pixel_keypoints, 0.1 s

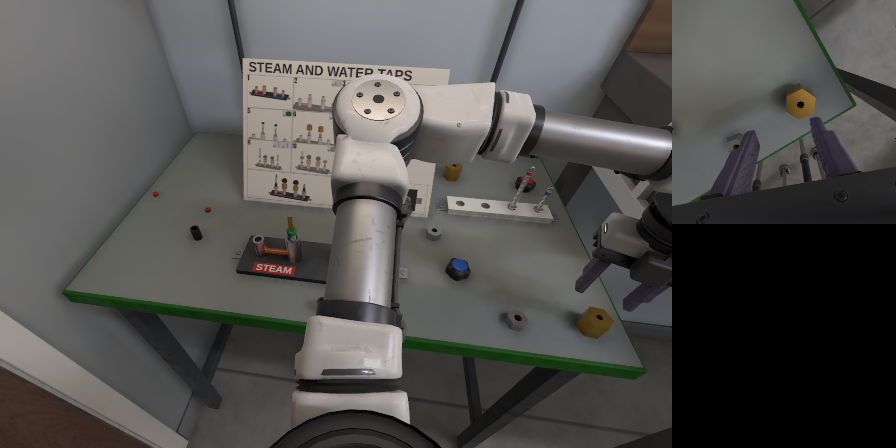R 398 100 485, -1 70 72, 87 36 -35, 52. Base. Head 8 46. Camera 517, 0 -70 -72

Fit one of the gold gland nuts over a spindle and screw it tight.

R832541527748603519803630525 B500500500
